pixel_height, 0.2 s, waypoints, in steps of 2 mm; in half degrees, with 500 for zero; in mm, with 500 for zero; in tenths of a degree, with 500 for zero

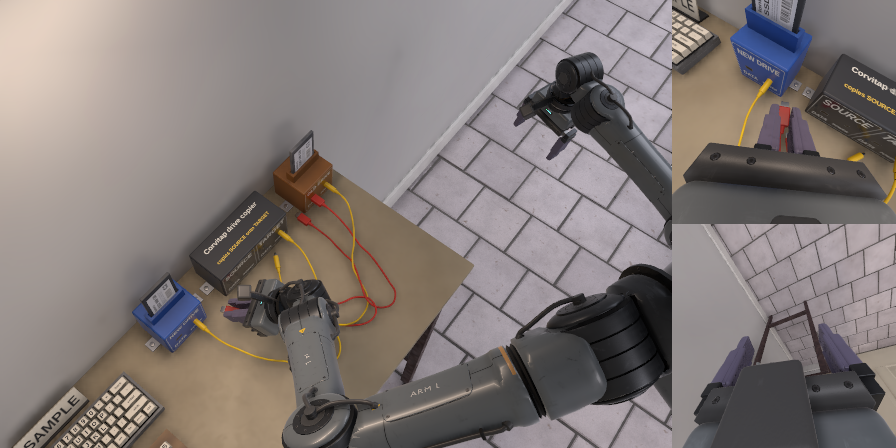R 458 1181 864, -11 99 1, 59 7 -80, 94. L -176 1219 471, -72 66 20, 27 0 96, 16. Base. Camera 2144, 1 88 48, 100 -2 0

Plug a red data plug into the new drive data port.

R536136482 L221324463500517500484
